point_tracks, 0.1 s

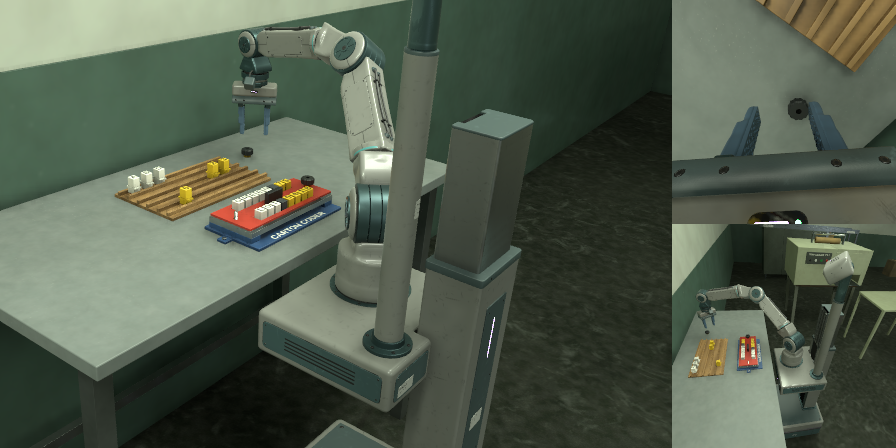R -213 -246 1965, -7 90 42, -100 -5 -5, 50. Base. Camera 723, 7 -90 -43
0: (254.0, 83.0, 1.914)
1: (266.6, 129.0, 1.967)
2: (239.5, 127.5, 1.963)
base: (0.000, 0.000, 0.000)

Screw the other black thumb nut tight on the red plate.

0: (249.4, 88.7, 1.945)
1: (260.4, 131.8, 2.013)
2: (236.1, 134.6, 1.979)
